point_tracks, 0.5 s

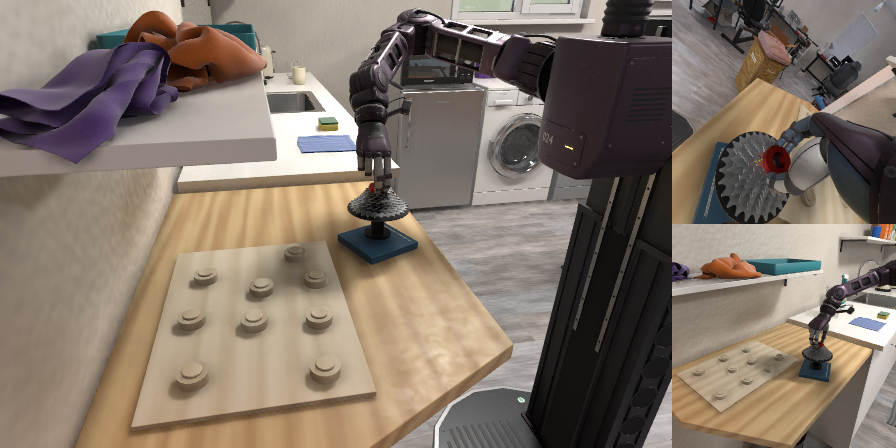R 85 -80 884, 1 91 42, 6 42 -90, 34, tips 12 16 104, 21 62 105, 5 63 106, -8 34 50, -18 33 45. Base. Camera 1335, 0 -90 -44
0: (380.6, 121.5, 0.834)
1: (376.5, 178.0, 0.909)
2: (380.5, 187.4, 0.860)
3: (0.012, 0.016, 0.104)
4: (0.021, 0.062, 0.105)
5: (0.005, 0.063, 0.106)
6: (-0.008, 0.034, 0.050)
7: (-0.018, 0.033, 0.045)
base: (0.000, 0.000, 0.000)

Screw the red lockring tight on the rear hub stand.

0: (381.3, 122.2, 0.835)
1: (384.0, 180.6, 0.899)
2: (372.7, 185.9, 0.872)
3: (0.015, 0.026, 0.102)
4: (0.020, 0.057, 0.104)
5: (0.005, 0.056, 0.104)
6: (-0.008, 0.034, 0.048)
7: (-0.018, 0.034, 0.043)
